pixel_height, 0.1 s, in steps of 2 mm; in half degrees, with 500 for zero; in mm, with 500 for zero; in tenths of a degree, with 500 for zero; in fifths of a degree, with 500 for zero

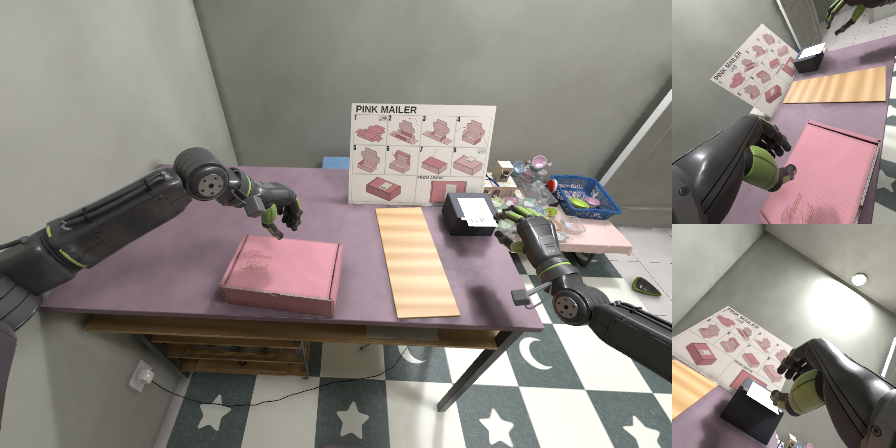R 384 493 487, -17 53 83, -7 -85 52, 25, tips 15 26 125, 21 67 126, 4 67 125, -12 67 122, -27 70 109. L -107 455 441, 9 100 -1, -68 5 -73, 20, tips 15 -29 124, 21 -64 125, 4 -64 125, -12 -65 122, -27 -67 109. Base. Head 3 46. Camera 1430, 0 71 71, 100 0 0

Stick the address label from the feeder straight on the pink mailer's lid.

R505224470507507498501t500500500m500500500l500500500 L285228488500500500501t500500500i500500500m500500500r500500500l500500500 B500500500
